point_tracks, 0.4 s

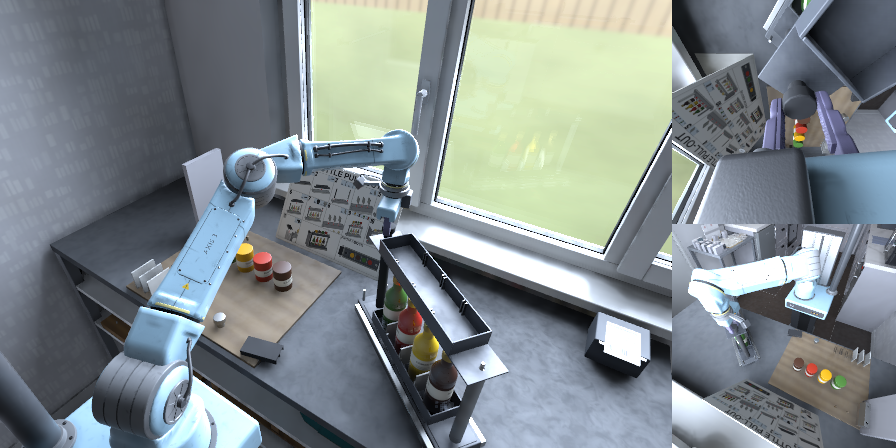R 134 -4 985, -2 81 59, -33 55 -77, 32. Base. Camera 886, 1 -81 -58
0: (394.3, 179.0, 0.915)
1: (391.5, 215.8, 1.005)
2: (386.7, 227.1, 0.965)
base: (0.000, 0.000, 0.000)

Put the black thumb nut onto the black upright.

0: (400.5, 180.6, 0.905)
1: (398.8, 222.8, 0.977)
2: (391.4, 224.2, 0.972)
